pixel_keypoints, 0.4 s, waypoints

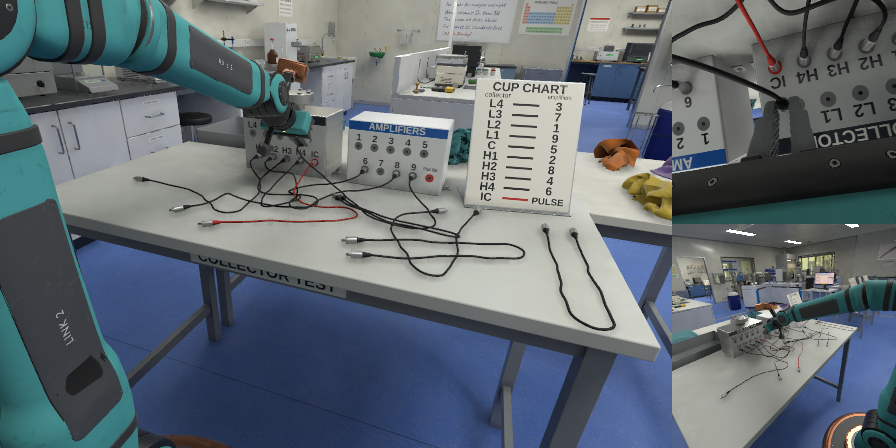R -86 -210 1007, 26 21 94, -94 -17 30, 12. Camera 364, 3 -90 -43

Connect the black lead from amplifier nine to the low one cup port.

R431339542454370540446369536
